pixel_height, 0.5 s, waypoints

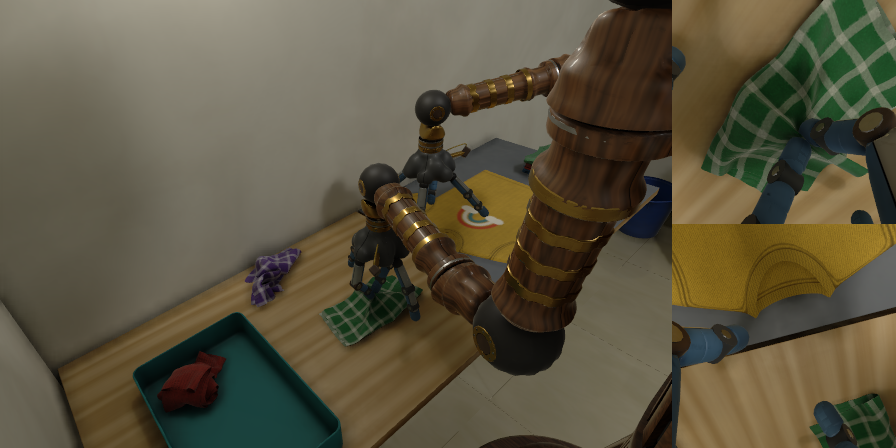R 195 654 991, -1 100 1, -37 0 -93, 90, tips 0 -55 179, 146 0 158, 0 55 179, -145 0 158. L 52 722 776, 0 100 0, -82 0 -57, 0, tips 0 32 178, 116 0 177, 0 18 168, -116 0 177. Base. Camera 778, -4 57 82, 100 8 0

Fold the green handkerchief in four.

R426209124t500500500i500500500m500500500r499500499 L380280074500500500500t500472484i500500500m500524477r500500499 B500500500
